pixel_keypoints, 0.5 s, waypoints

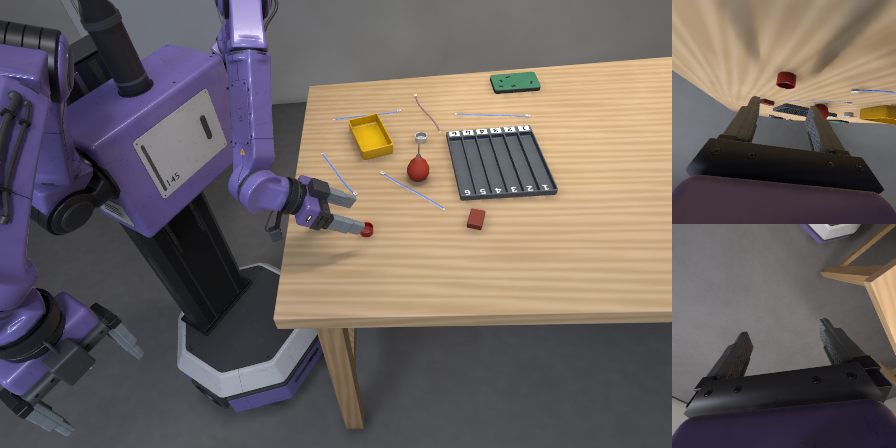R -283 189 532, 12 66 74, 53 -67 52, 94. L 32 -20 901, 85 22 48, -19 -72 67, 65. Base. Camera 719, -12 -66 -74

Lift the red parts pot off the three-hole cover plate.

R201663500 L477476530524482519531513538 B500500500
